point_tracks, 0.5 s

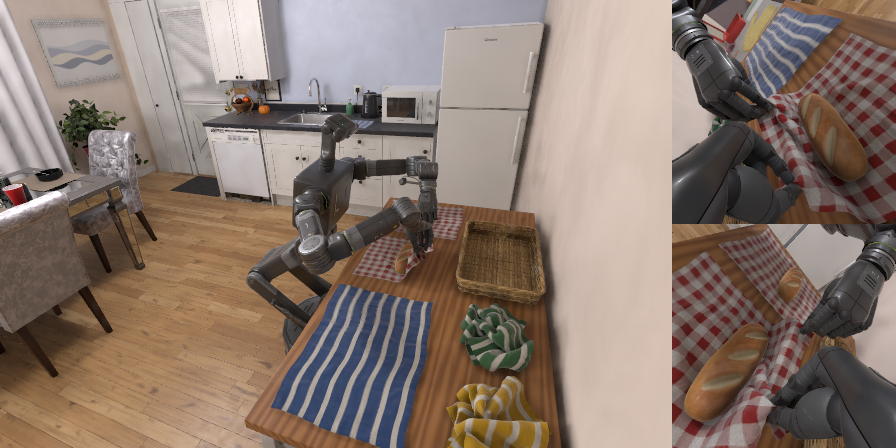R 289 86 1291, 24 88 40, 39 -46 80, 0, tips 15 39 126, 21 50 125, 5 49 126, -13 47 122, -28 49 109. L 347 16 1413, 23 90 37, 39 -43 81, 0, tips 15 -38 123, 17 -52 123, 7 -45 63, -10 -43 56, -22 -42 51. Base. Camera 1674, -6 -88 -48
0: (411.5, 217.1, 1.243)
1: (416.2, 248.9, 1.283)
2: (417.4, 245.9, 1.299)
3: (0.015, 0.039, 0.126)
4: (0.021, 0.050, 0.125)
5: (0.005, 0.049, 0.126)
6: (-0.013, 0.047, 0.122)
7: (-0.028, 0.049, 0.109)
10: (420.5, 198.3, 1.368)
11: (425.3, 226.0, 1.421)
12: (424.3, 228.3, 1.405)
13: (0.015, -0.038, 0.123)
14: (0.017, -0.052, 0.123)
15: (0.007, -0.045, 0.063)
16: (-0.010, -0.043, 0.056)
17: (-0.022, -0.042, 0.051)
base: (0.000, 0.000, 0.000)

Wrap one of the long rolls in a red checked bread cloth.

0: (395.6, 216.4, 1.265)
1: (402.9, 247.6, 1.302)
2: (404.2, 244.7, 1.318)
3: (0.017, 0.062, 0.117)
4: (0.020, 0.041, 0.121)
5: (0.005, 0.041, 0.122)
7: (-0.027, 0.050, 0.109)
10: (405.9, 198.0, 1.392)
11: (413.3, 225.0, 1.441)
12: (412.1, 227.3, 1.425)
13: (0.017, -0.050, 0.118)
14: (0.019, -0.042, 0.119)
15: (0.006, -0.045, 0.063)
16: (-0.011, -0.042, 0.056)
17: (-0.021, -0.041, 0.051)
